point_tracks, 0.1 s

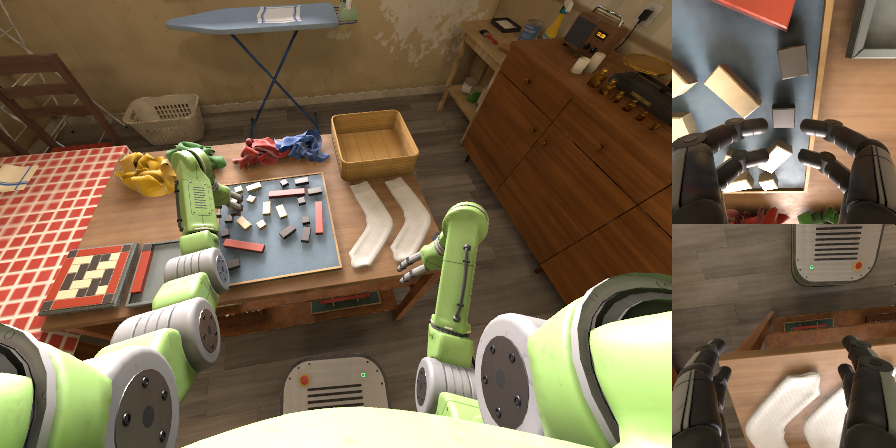R 260 138 715, 0 55 84, -100 6 -4, 126, tips 18 -74 147, 18 74 147, -18 74 147, -18 -74 147. L -378 -42 876, -2 43 90, -99 11 -8, 31, tips 18 23 131, 18 -24 130, -18 -23 131, -18 23 131. Base. Camera 745, 0 -55 -84
0: (441.2, 252.6, 0.615)
1: (451.4, 269.8, 0.718)
2: (401.0, 273.4, 0.712)
3: (0.018, -0.074, 0.147)
4: (0.018, 0.074, 0.147)
5: (-0.018, 0.074, 0.147)
6: (-0.018, -0.074, 0.147)
10: (212.2, 192.3, 0.768)
11: (219.1, 211.7, 0.874)
12: (234.0, 210.2, 0.878)
13: (0.018, 0.023, 0.131)
14: (0.018, -0.024, 0.130)
15: (-0.018, -0.023, 0.131)
16: (-0.018, 0.023, 0.131)
base: (0.000, 0.000, 0.000)

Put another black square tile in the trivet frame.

0: (441.1, 252.5, 0.615)
1: (451.4, 269.7, 0.718)
2: (400.9, 273.4, 0.712)
10: (212.3, 192.8, 0.769)
11: (219.2, 212.1, 0.875)
12: (234.1, 210.5, 0.879)
15: (-0.018, -0.023, 0.130)
16: (-0.018, 0.024, 0.131)
